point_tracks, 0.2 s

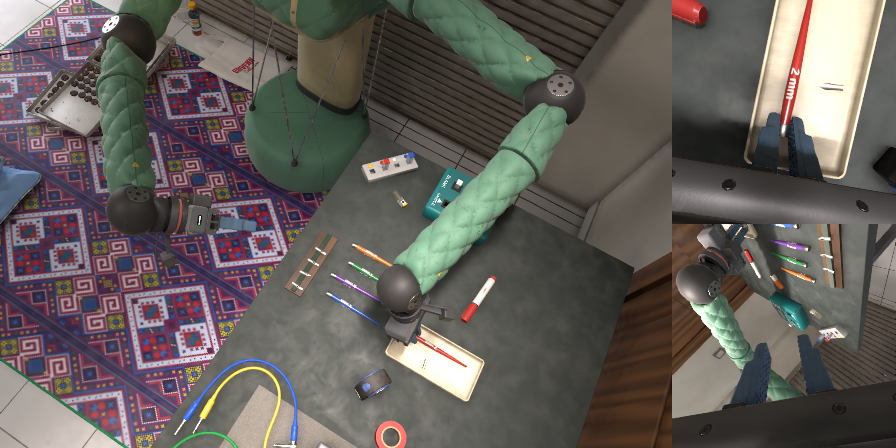R -175 3 977, 86 13 50, -50 -7 87, 28. L 172 244 1106, 25 59 77, -50 76 -42, 10. Camera 1102, 8 -44 -90
0: (183.2, 216.1, 0.917)
1: (249.6, 225.5, 0.956)
2: (241.2, 223.6, 0.998)
10: (405.4, 308.7, 1.014)
11: (410.1, 339.5, 1.100)
12: (416.1, 327.8, 1.113)

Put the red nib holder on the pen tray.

0: (183.2, 216.0, 0.916)
1: (249.6, 225.4, 0.955)
2: (241.1, 223.5, 0.997)
10: (405.7, 308.9, 1.014)
11: (408.7, 342.5, 1.097)
12: (417.7, 325.0, 1.116)
